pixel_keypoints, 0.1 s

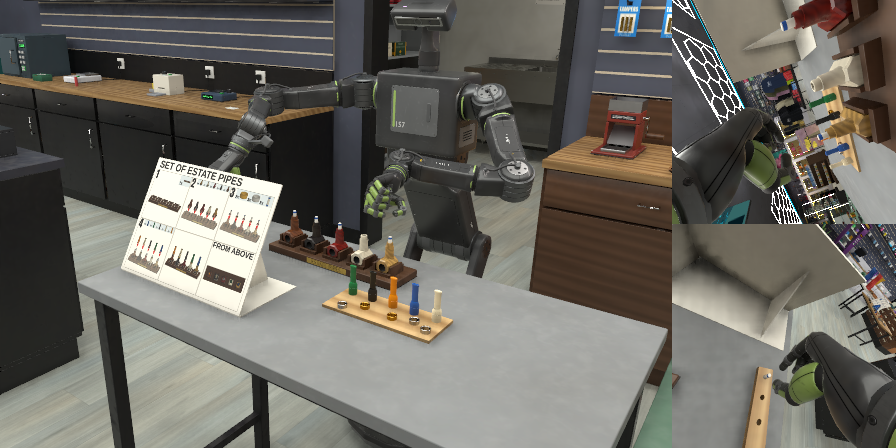R -307 -67 1729, -1 94 34, -76 21 -61, 7, tips 15 31 124, 15 62 125, 6 44 74, -10 40 66, -21 39 60. L 131 -19 1473, 31 61 -73, 94 -6 34, 9, tips 17 -30 107, 18 -64 108, 7 -44 74, -10 -40 66, -22 -39 60. Base. Camera 642, 1 -94 -34

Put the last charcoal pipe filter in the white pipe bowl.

R381419504388480505377483502t500499500i500502500m500500500r500500500l500500500 L536444500560486501547487499t500501501i500500499m500500500r500500500l500500500
